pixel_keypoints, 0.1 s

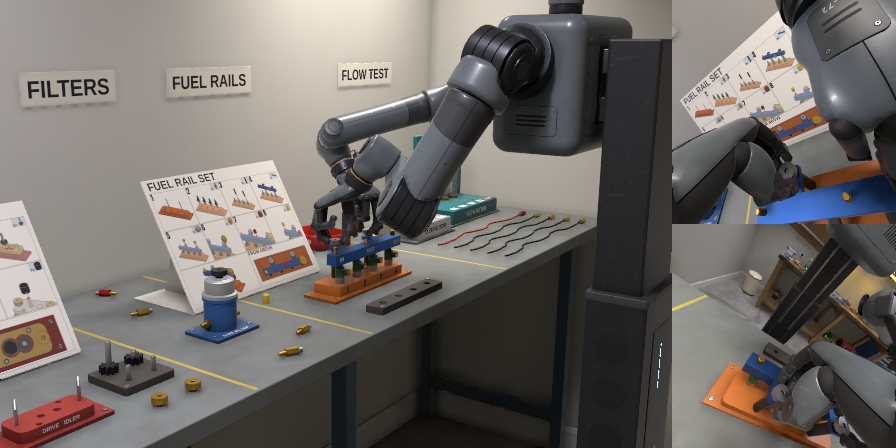R 74 9 1949, 0 98 21, 70 15 -70, 22, tips 17 28 124, 25 67 125, 6 65 125, -13 40 66. L -3 30 1846, 0 98 22, 95 7 -32, 20, tips 16 -26 124, 25 -64 125, 6 -62 125, -13 -40 67. Base. Camera 544, 0 -98 -21

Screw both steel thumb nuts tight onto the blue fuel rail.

R532430500528503498533506502t501507498i500494499m500496498r500500498 L499440501502520500493518501t501491499i500501499m500502499r500500499 B500500500
